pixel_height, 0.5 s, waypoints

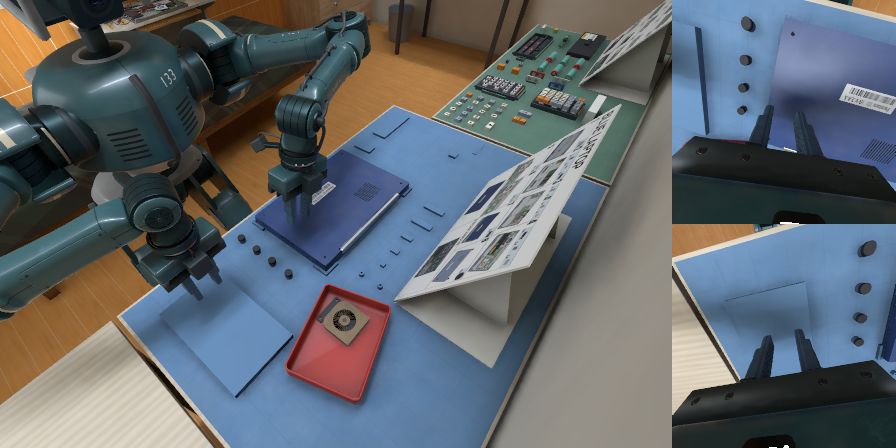R -247 524 314, 1 100 0, 63 -1 77, 31. L -93 516 472, -11 99 -12, 63 16 76, 30. Base. Camera 594, -3 76 65, 100 3 0

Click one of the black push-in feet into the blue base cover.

R205284070500500500500 L269250043514501488500 B500500500
